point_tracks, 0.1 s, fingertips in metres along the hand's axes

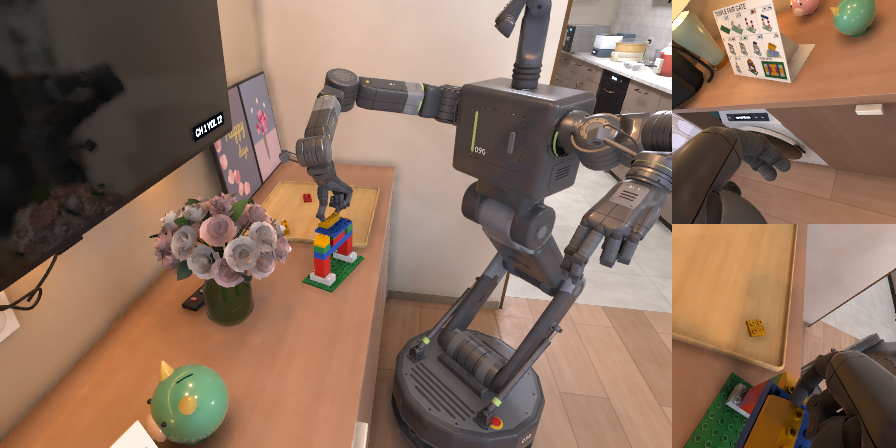R -16 -18 1146, -3 94 33, 52 -27 81, 36, tips 16 11 113, 15 80 113, 7 45 63, -10 43 56, -22 42 51. L 393 64 653, 0 88 48, 84 -26 47, 77, tips 15 0 124, 24 -93 126, 6 -93 125, -10 -40 66, -21 -39 60. Base. Camera 692, 0 -88 -47
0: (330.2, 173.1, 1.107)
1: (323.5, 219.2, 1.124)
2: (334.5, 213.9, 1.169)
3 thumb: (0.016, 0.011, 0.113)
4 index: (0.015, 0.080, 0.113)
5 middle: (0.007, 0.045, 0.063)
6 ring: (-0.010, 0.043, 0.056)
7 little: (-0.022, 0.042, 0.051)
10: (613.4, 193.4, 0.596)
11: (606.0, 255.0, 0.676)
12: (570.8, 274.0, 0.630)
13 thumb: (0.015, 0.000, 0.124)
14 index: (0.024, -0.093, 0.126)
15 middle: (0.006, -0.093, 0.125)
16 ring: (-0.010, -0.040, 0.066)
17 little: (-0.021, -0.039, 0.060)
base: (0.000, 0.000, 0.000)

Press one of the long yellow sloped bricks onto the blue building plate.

0: (330.0, 173.8, 1.108)
1: (324.9, 219.0, 1.131)
2: (332.8, 215.2, 1.164)
3 thumb: (0.017, 0.038, 0.104)
4 index: (0.018, 0.057, 0.106)
5 middle: (0.007, 0.044, 0.063)
6 ring: (-0.011, 0.043, 0.055)
7 little: (-0.021, 0.041, 0.051)
10: (613.4, 193.2, 0.596)
11: (606.0, 254.9, 0.676)
12: (570.9, 273.8, 0.630)
16 ring: (-0.010, -0.040, 0.065)
17 little: (-0.021, -0.040, 0.059)
